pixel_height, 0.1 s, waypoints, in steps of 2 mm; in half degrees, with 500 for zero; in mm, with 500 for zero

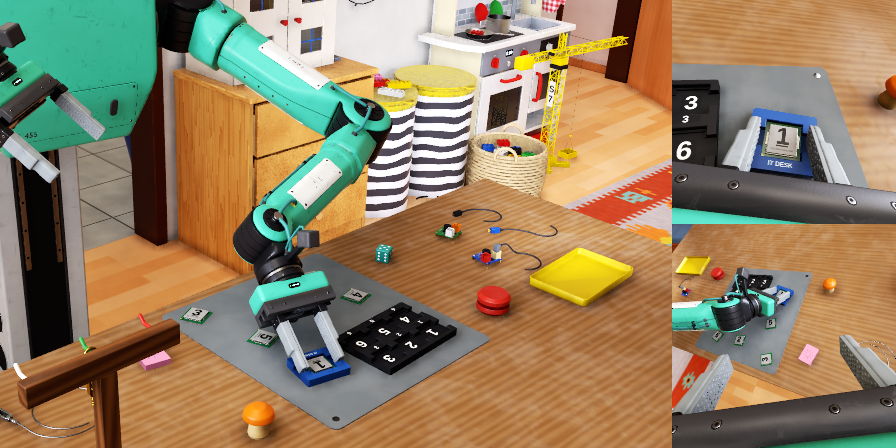R -324 453 1173, 75 65 -12, -28 15 -95, 110. L 10 734 1134, 44 56 -70, -85 0 -53, 47. Camera 1495, 2 42 91, 100 -5 0

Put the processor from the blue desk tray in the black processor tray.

R072148521500500500500 L318357380500499499484
